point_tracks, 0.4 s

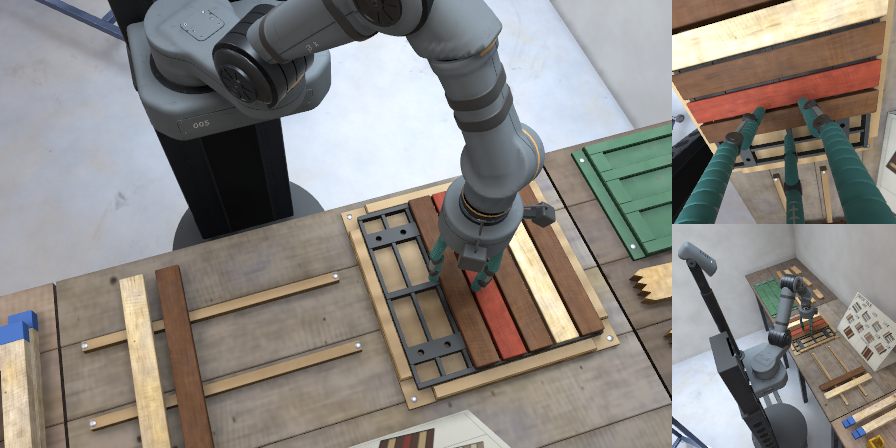R 188 69 939, 1 47 88, 73 60 -33, 61. Camera 918, -1 -47 -88
0: (471.4, 231.5, 0.834)
1: (436.2, 251.2, 0.953)
2: (477.6, 284.0, 0.926)

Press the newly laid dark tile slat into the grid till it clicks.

0: (456.3, 237.5, 0.837)
1: (426.5, 259.3, 0.953)
2: (460.0, 286.2, 0.931)
